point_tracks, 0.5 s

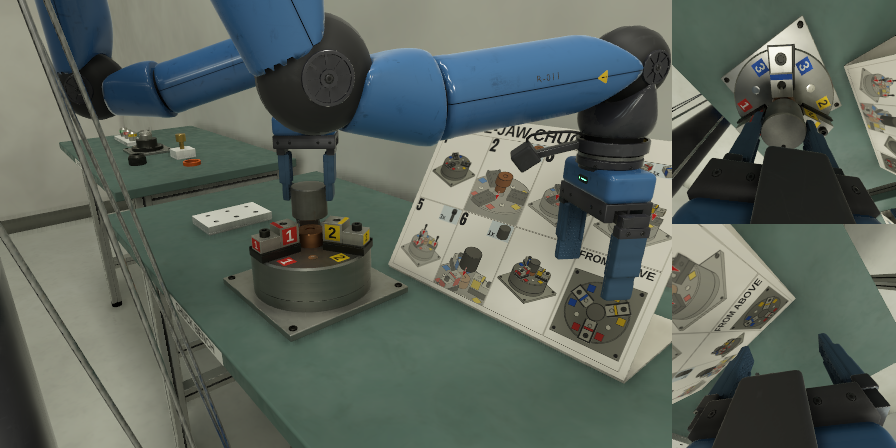R 296 50 562, 3 93 36, 5 35 -93, 94. L -44 -52 773, 3 94 35, 99 2 -11, 58. Base. Camera 398, -3 -93 -35
0: (606.8, 165.6, 0.520)
1: (565.2, 246.6, 0.616)
2: (618.8, 289.7, 0.509)
10: (304.2, 114.2, 0.731)
11: (331.8, 190.5, 0.768)
12: (284.0, 190.1, 0.777)
base: (0.000, 0.000, 0.000)

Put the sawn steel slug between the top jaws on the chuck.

0: (606.3, 165.2, 0.519)
1: (564.8, 246.4, 0.615)
2: (618.4, 289.5, 0.509)
10: (303.8, 118.6, 0.732)
11: (326.6, 194.5, 0.771)
12: (288.5, 194.2, 0.778)
